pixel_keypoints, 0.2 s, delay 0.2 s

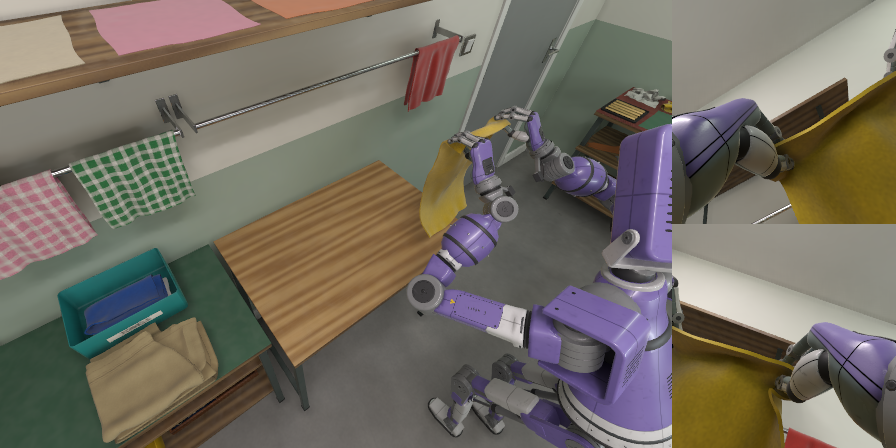R 481 -306 972, -84 -38 40, -2 -70 -71, 0, tips 17 47 121, 23 57 126, 3 53 123, -12 50 122. L 337 -233 903, -51 -60 62, 2 71 71, 0, tips 15 -41 124, 22 -51 126, 4 -48 125, -13 -47 122. Base. Camera 1052, 2 -66 -75

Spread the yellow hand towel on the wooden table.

R703360502658349502660340502t503527484i496478489m501492496 L654404502619377503620367503t505463479i496525487m501512493r500500500 B471500500
